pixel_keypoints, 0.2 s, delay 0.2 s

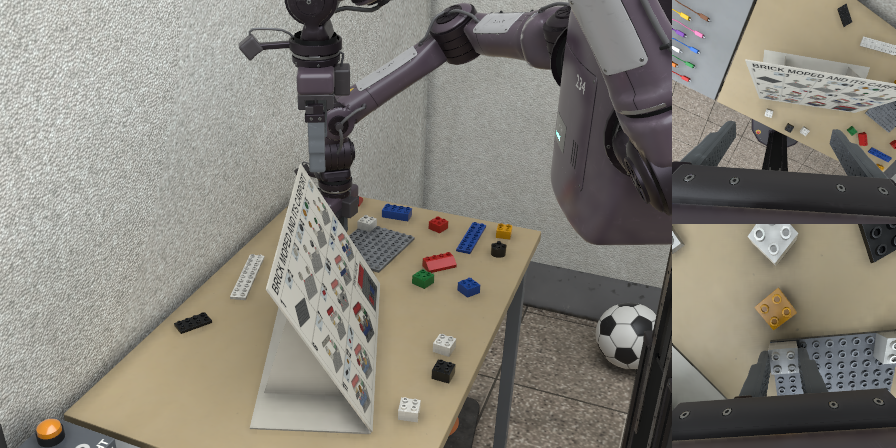R 1 40 1727, 2 87 49, 53 -42 73, 31. L -24 -110 1142, 2 88 48, 1 -48 88, 110. Base. Camera 902, -1 -87 -48

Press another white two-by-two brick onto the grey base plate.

R498457502497535509502529496 L479257500483355500480410500 B500500500
